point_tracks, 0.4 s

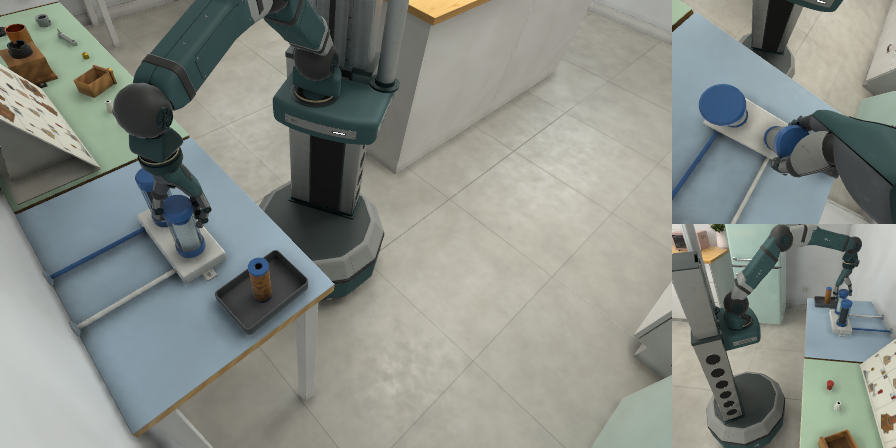R -322 -15 764, -57 71 42, 66 8 75, 62, tips 16 43 124, 23 120 117, 3 120 122. Base. Camera 1566, 6 -62 -78
0: (188.3, 165.2, 0.713)
1: (138.8, 212.6, 0.733)
2: (182.1, 216.9, 0.795)
3: (0.016, 0.043, 0.124)
4: (0.023, 0.120, 0.117)
5: (0.003, 0.120, 0.122)
base: (0.000, 0.000, 0.000)

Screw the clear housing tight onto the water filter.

0: (188.3, 167.1, 0.710)
1: (141.8, 209.6, 0.743)
2: (176.7, 216.1, 0.788)
3: (0.020, 0.066, 0.112)
4: (0.022, 0.117, 0.119)
5: (0.007, 0.106, 0.126)
